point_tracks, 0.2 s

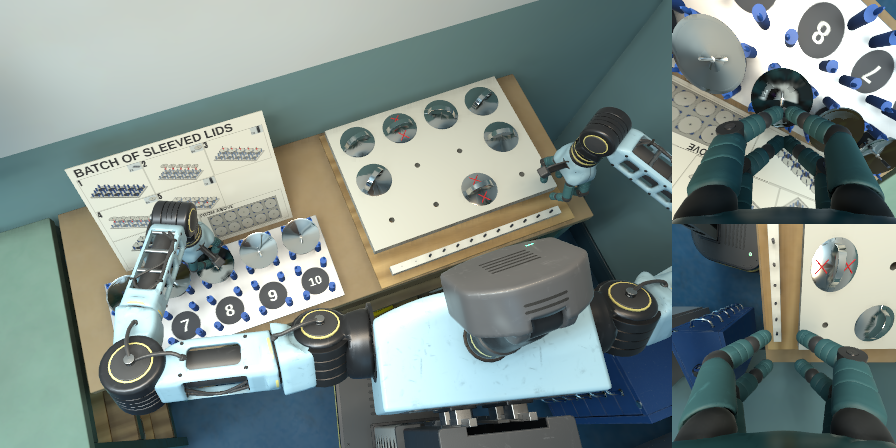R 482 -87 1158, 0 35 94, -35 -88 33, 25, tips 19 -21 131, 19 21 131, -19 20 131, -19 -21 131. L -295 69 1187, 1 35 94, -64 72 -27, 0, tips 19 8 131, 19 -8 131, -19 -5 130, -19 5 130. Base. Camera 2057, 0 -36 -93
0: (579.9, 157.3, 1.045)
1: (561.2, 191.9, 1.150)
2: (551.2, 174.3, 1.165)
3: (0.019, -0.021, 0.131)
4: (0.019, 0.021, 0.131)
5: (-0.019, 0.020, 0.131)
6: (-0.019, -0.021, 0.131)
10: (188.5, 236.0, 1.075)
11: (199.8, 257.1, 1.184)
12: (206.1, 250.5, 1.190)
13: (0.019, 0.008, 0.131)
14: (0.019, -0.008, 0.131)
15: (-0.019, -0.005, 0.130)
16: (-0.019, 0.005, 0.130)
base: (0.000, 0.000, 0.000)

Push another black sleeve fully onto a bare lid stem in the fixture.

0: (579.8, 157.3, 1.045)
1: (561.2, 192.0, 1.150)
2: (551.1, 174.3, 1.165)
6: (-0.019, -0.021, 0.132)
10: (149.8, 246.9, 1.067)
11: (164.3, 267.2, 1.177)
12: (170.8, 260.5, 1.182)
13: (0.019, -0.004, 0.125)
14: (0.019, 0.010, 0.121)
15: (-0.019, 0.010, 0.121)
16: (-0.019, -0.011, 0.121)
